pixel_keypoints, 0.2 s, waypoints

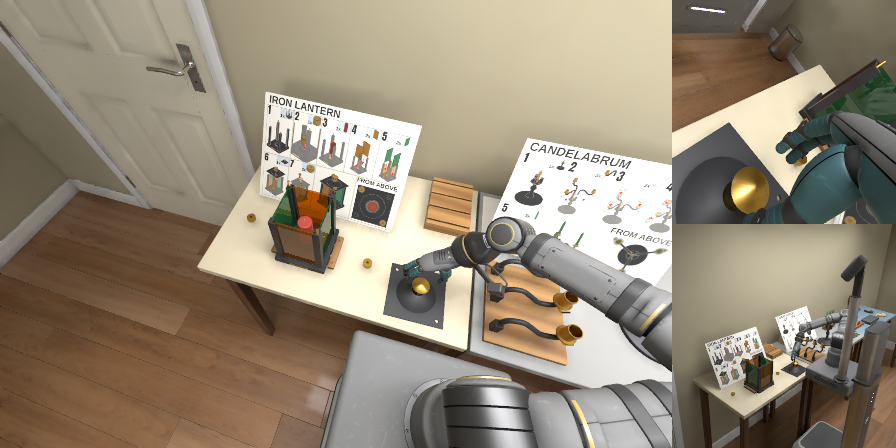R 204 125 701, 0 56 83, -99 -10 8, 57, tips 12 4 105, 20 74 106, 5 74 106. Base. Head 16 56. Camera 747, 0 -56 -83

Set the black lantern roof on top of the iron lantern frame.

R595559563596594556569589554t500509500i500492500m500492500 B500500500 E500500
